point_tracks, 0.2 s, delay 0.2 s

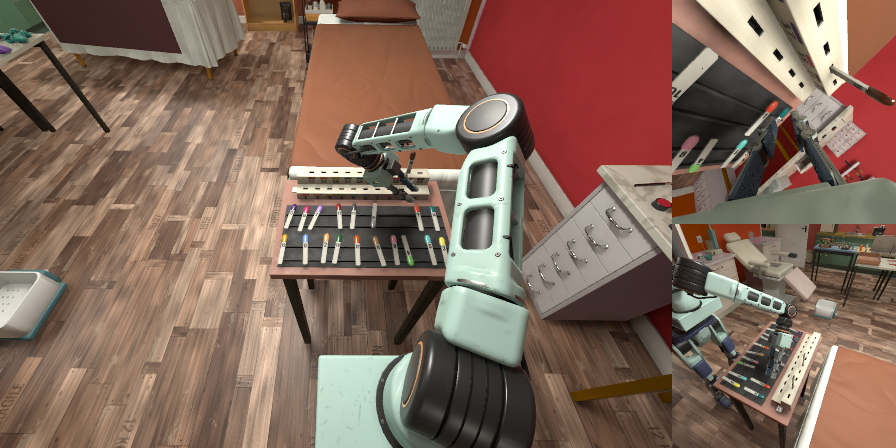R 233 -99 869, 70 39 60, 35 -92 19, 27. Base. Camera 713, 0 -61 -80
0: (386.8, 172.4, 0.797)
1: (406.8, 198.3, 0.864)
2: (411.3, 185.0, 0.873)
base: (0.000, 0.000, 0.000)

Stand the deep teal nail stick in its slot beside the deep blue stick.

0: (399.9, 168.1, 0.797)
1: (412.8, 200.6, 0.860)
2: (421.3, 189.4, 0.868)
